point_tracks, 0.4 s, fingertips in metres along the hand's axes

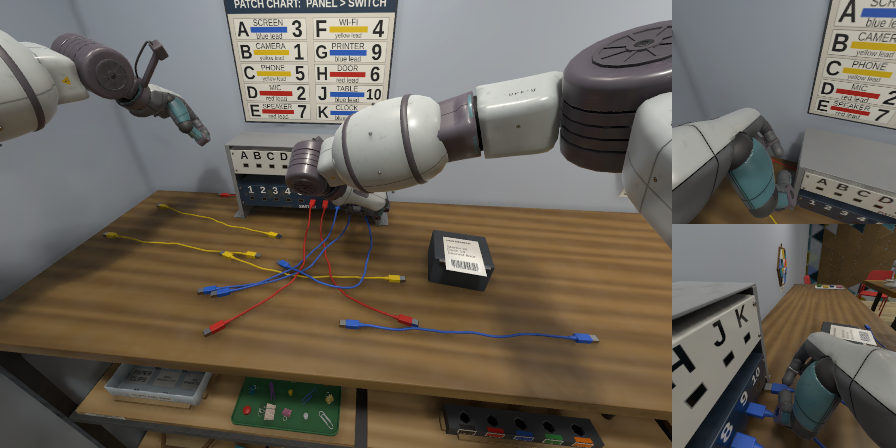R 80 -27 733, 7 42 90, 99 8 -11, 2, tips 24 41 133, 27 71 136, 9 56 79. L -324 -213 689, 51 55 66, 42 51 -75, 14, tips 24 -34 133, 26 -82 135, 9 -54 93. Base. Head -5 34. Camera 459, 0 -83 -56
0: (365.9, 189.5, 0.625)
1: (360.6, 212.9, 0.734)
2: (368.6, 213.4, 0.732)
3 thumb: (0.024, 0.041, 0.133)
4 index: (0.027, 0.071, 0.136)
5 middle: (0.009, 0.056, 0.079)
10: (163.1, 98.2, 0.609)
11: (207.3, 140.8, 0.676)
12: (206.5, 137.0, 0.701)
13 thumb: (0.024, -0.034, 0.133)
14 index: (0.026, -0.082, 0.135)
15 middle: (0.009, -0.054, 0.093)
base: (0.000, 0.000, 0.000)
head: (-0.086, 0.592)

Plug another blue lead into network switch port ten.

0: (366.0, 189.3, 0.624)
1: (360.8, 212.5, 0.734)
2: (368.3, 213.1, 0.732)
3 thumb: (0.024, 0.046, 0.131)
4 index: (0.028, 0.065, 0.133)
5 middle: (0.009, 0.056, 0.078)
10: (163.1, 98.2, 0.609)
11: (207.4, 140.8, 0.676)
12: (206.5, 137.0, 0.701)
14 index: (0.025, -0.082, 0.135)
15 middle: (0.009, -0.055, 0.092)
head: (-0.085, 0.592)
